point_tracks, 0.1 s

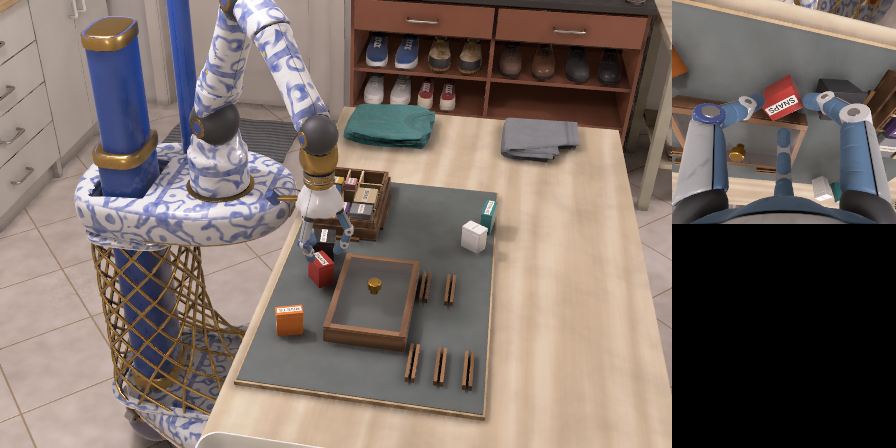R -32 47 1643, 0 84 55, 52 -47 72, 50, tips 0 -33 147, 28 16 147, -29 16 147. Base. Camera 1038, 0 -83 -55
0: (318.4, 195.1, 1.578)
1: (309.7, 254.9, 1.618)
2: (328.3, 237.7, 1.669)
3: (0.000, -0.033, 0.147)
4: (0.028, 0.016, 0.147)
5: (-0.029, 0.016, 0.147)
base: (0.000, 0.000, 0.000)

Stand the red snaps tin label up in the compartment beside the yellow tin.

0: (319.0, 199.2, 1.583)
1: (309.8, 258.6, 1.623)
2: (328.3, 241.5, 1.674)
